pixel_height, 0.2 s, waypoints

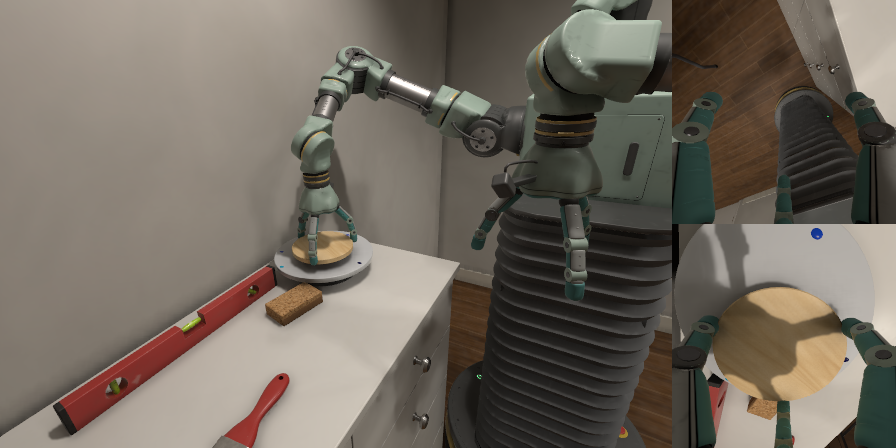R -61 388 766, 0 100 -1, 72 -1 -70, 142, tips 0 -83 146, 66 37 146, -67 38 146. L 258 251 419, 0 100 0, -82 0 57, 142, tips 0 82 147, 71 -41 147, -71 -41 147. Camera 471, -3 40 91, 100 8 0

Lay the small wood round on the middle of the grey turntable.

R323243070501505501485t500515505i476488503m524487504 L541253220500500500500
